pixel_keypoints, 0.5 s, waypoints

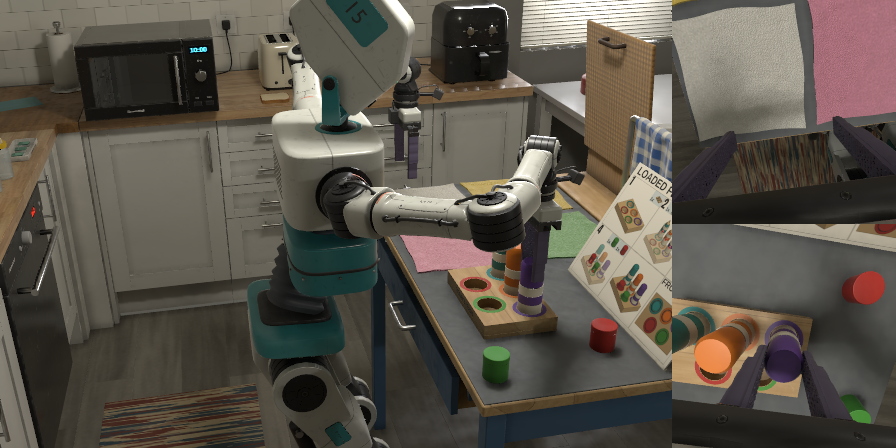R 408 95 1643, 3 91 42, 18 41 -90, 45. L 188 -159 2135, 3 91 42, 17 41 -90, 128. Base. Camera 1776, -3 -91 -42

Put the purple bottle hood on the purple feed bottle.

R698493502688561500699581503 B500500500
